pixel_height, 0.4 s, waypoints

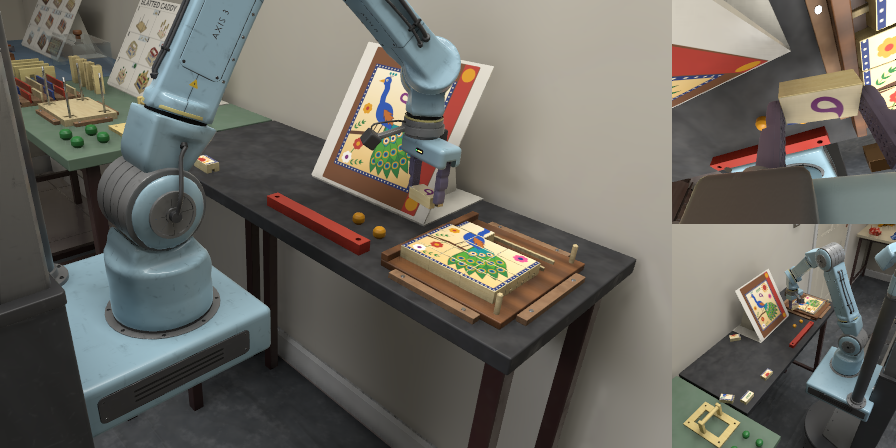R 153 361 893, 0 100 0, 51 0 -86, 55. Base. Camera 443, 2 45 90, 100 -4 0

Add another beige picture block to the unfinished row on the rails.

R476204079501476500490 B500500500
